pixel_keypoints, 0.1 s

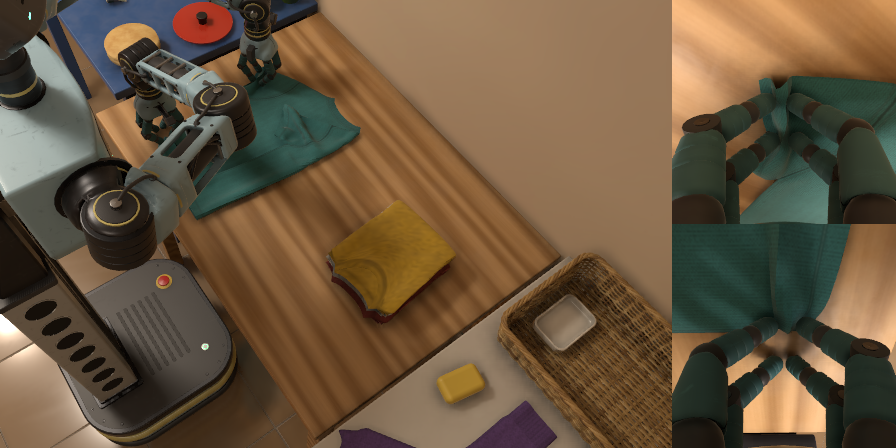R -397 -214 1382, -6 50 86, -81 49 -34, 13, tips 19 -12 131, 19 17 131, -19 9 131, -19 -9 131. L -185 -367 1484, -5 50 86, 93 35 -14, 7, tips 19 9 131, 19 -14 131, -19 -11 131, -19 12 131. Base. Camera 1128, 6 -50 -87

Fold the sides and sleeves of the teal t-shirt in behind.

R317307502333357501324364503t500505500i500495500m500494500r500506500 L422223502428280502422276501t500495500i500504500m500504500r500496500 B500500500
